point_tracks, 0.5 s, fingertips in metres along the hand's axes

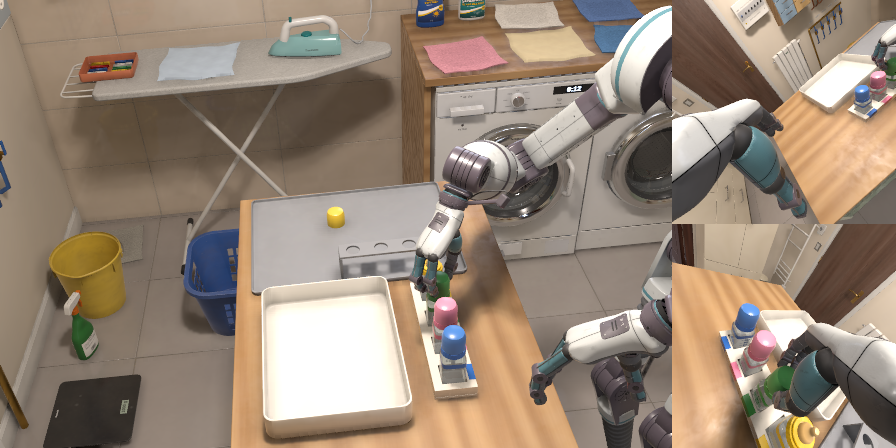R 227 124 1686, 8 81 58, -73 45 -52, 40, tips 21 28 153, 34 89 155, 9 88 154. L 381 249 1155, 6 80 60, 99 3 -14, 119, tips 21 14 152, 30 -130 154, 6 -130 154. Base. Camera 1268, -6 -80 -60
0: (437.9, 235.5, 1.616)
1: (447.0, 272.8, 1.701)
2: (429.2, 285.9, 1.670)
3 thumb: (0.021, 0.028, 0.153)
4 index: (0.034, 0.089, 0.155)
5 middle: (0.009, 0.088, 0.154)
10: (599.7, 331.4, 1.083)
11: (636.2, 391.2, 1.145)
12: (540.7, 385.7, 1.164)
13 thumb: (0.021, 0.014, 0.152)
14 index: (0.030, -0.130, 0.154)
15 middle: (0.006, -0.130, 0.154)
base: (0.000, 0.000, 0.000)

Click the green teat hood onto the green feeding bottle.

0: (438.3, 233.5, 1.614)
1: (444.8, 272.8, 1.694)
2: (431.4, 282.5, 1.671)
3 thumb: (0.023, 0.056, 0.145)
4 index: (0.032, 0.073, 0.151)
5 middle: (0.009, 0.075, 0.150)
10: (599.4, 331.0, 1.083)
11: (635.9, 390.8, 1.145)
12: (540.3, 385.4, 1.164)
